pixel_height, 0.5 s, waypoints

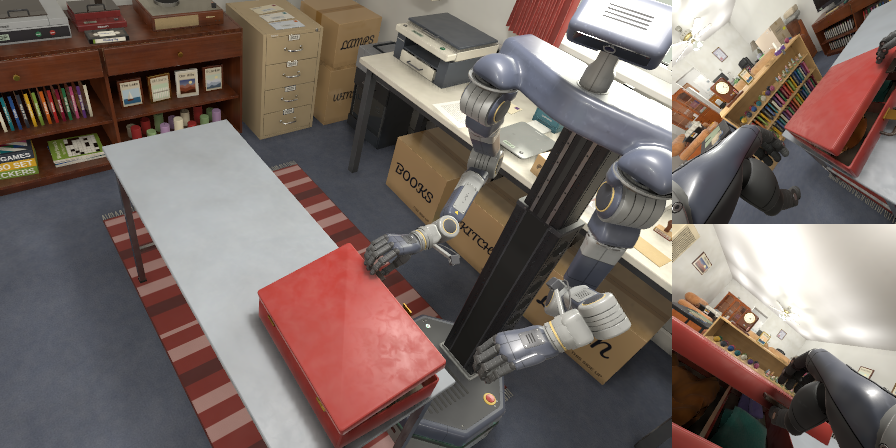R 237 943 839, -64 67 -38, -57 -74 -35, 32, tips 15 22 125, 21 70 125, 4 70 125, -12 70 122, -28 72 109. L 441 842 522, -14 99 -1, 98 14 12, 45, tips 15 -17 124, 21 -77 125, 4 -77 125, -13 -77 122, -27 -79 109. Base. Camera 1120, 9 68 73, 99 -13 0

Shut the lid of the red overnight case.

R376274160500500500497t500502499i500500500m500499500r500499500l500500500 L492364277500501500499t500500500i500499500m500500500r500500500l500500500 B501500500
